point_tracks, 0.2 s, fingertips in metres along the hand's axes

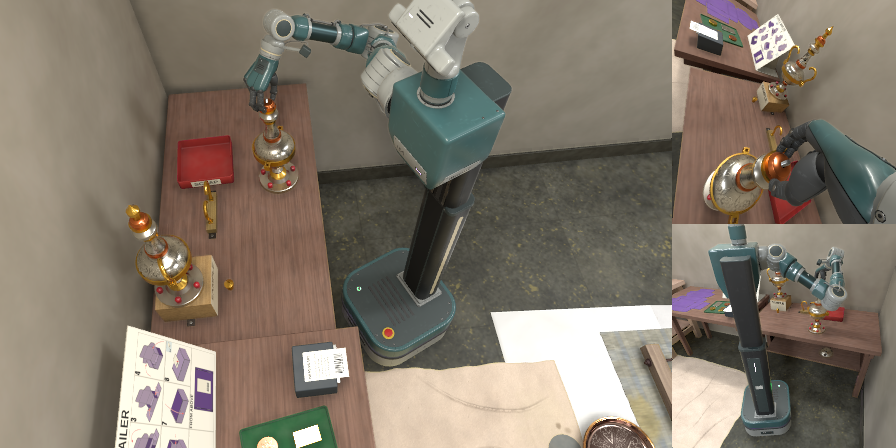R -203 -354 1472, -2 52 85, -56 70 -44, 37, tips 14 18 124, 24 70 126, 6 71 125, -10 43 56, -22 42 51. Base. Camera 2165, 0 -52 -86
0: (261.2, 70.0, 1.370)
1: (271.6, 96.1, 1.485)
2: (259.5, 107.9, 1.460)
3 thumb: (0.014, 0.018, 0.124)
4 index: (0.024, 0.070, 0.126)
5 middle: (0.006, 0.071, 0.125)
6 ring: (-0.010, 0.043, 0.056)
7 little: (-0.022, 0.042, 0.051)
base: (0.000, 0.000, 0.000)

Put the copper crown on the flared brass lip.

0: (261.1, 70.4, 1.371)
1: (270.1, 97.9, 1.482)
2: (261.1, 106.6, 1.464)
3 thumb: (0.015, 0.029, 0.122)
4 index: (0.023, 0.064, 0.124)
5 middle: (0.006, 0.064, 0.123)
6 ring: (-0.011, 0.042, 0.056)
